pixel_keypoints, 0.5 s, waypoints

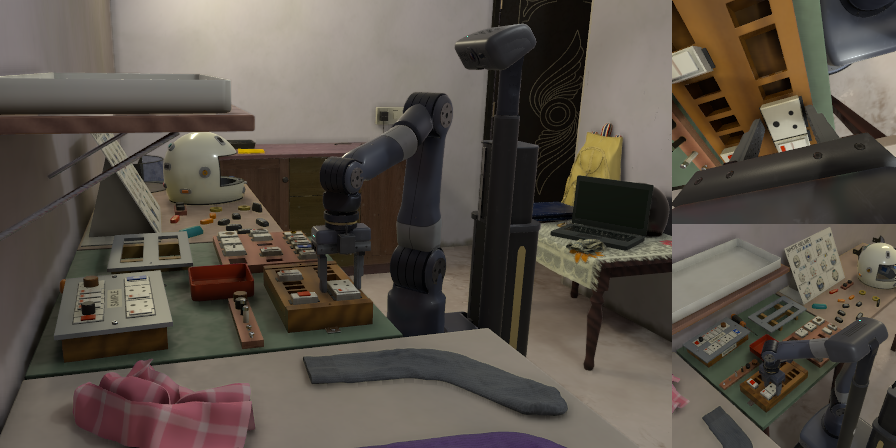R 9 123 1249, -1 97 24, 96 -6 28, 61. Base. Camera 462, 1 -97 -25

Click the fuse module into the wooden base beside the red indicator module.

R501485517480572516520567517 B500500500
